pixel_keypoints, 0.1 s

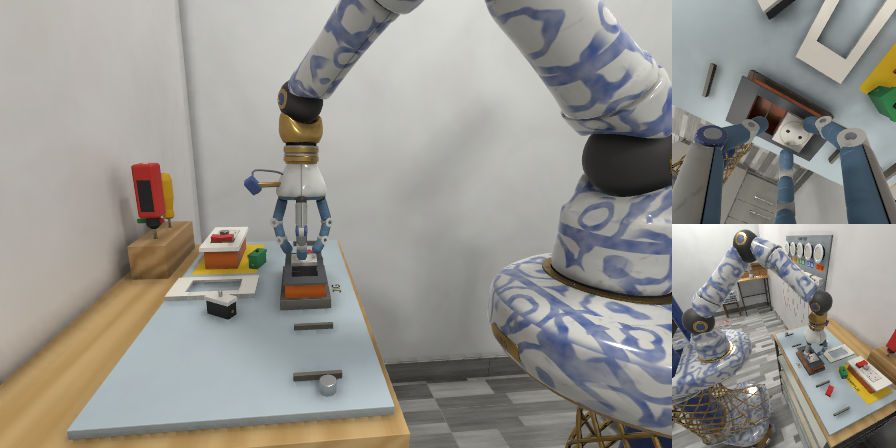R -61 42 635, -1 98 19, -8 -19 98, 46, tips 0 -29 146, 26 19 149, -26 18 149. Base. Camera 302, 1 -96 -27

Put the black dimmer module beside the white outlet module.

R450430460447545444455525481t500489500i509502498m490502498 B500500500
